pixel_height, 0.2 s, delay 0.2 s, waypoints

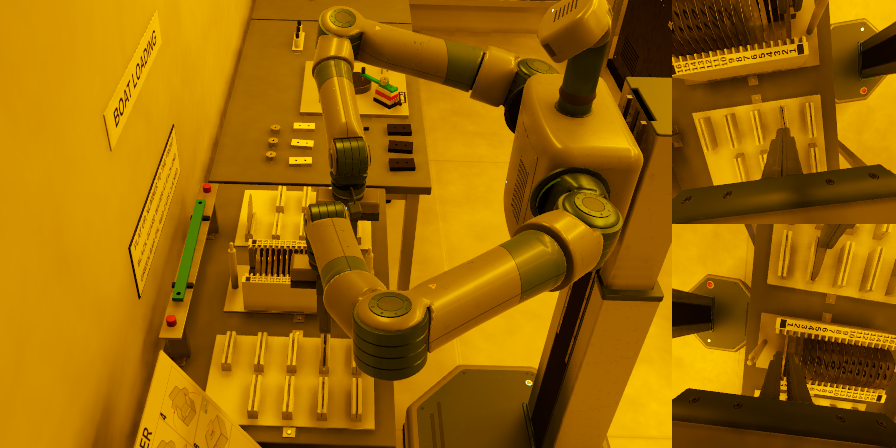R 42 1087 1221, 0 100 0, -100 0 2, 9. L 0 1092 1023, 0 100 0, 100 0 -3, 0. Base. Camera 1191, 1 63 77, 100 -2 0

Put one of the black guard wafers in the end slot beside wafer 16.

R344254107500500500498 L324315125499500500500 B500500500
